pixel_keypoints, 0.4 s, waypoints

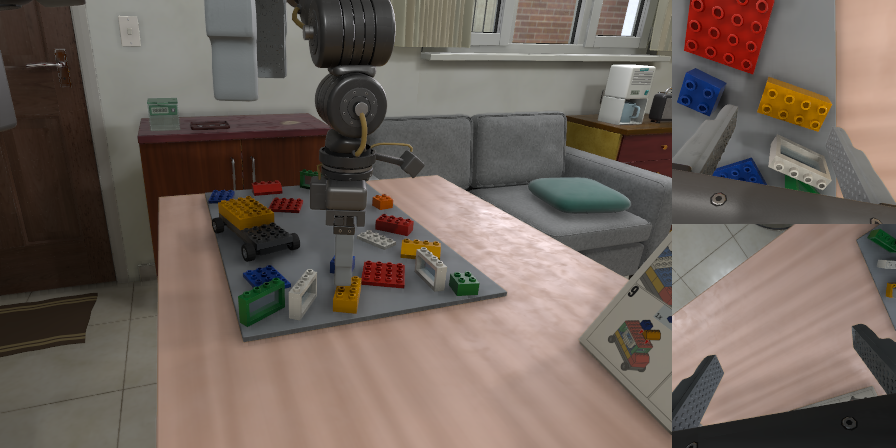R -48 -95 287, -3 92 38, 2 -38 92, 110. L 10 49 641, -3 92 38, -2 38 -92, 76. Base. Camera 1184, 2 -92 -38

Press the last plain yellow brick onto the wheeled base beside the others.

R411063502 L516432490508587490516538491 B500500500
